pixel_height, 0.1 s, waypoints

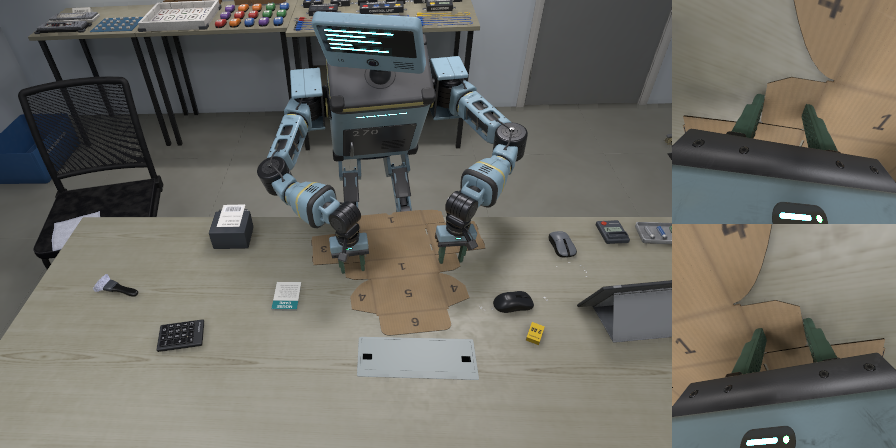R -21 1154 1101, 7 100 1, -100 7 -5, 50. L 284 1154 1122, -6 100 0, -99 -6 -9, 51. Base. Camera 1169, -4 66 75, 100 6 0

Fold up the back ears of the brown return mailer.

R354266016500499499499 L448257016499501500499 B500501500
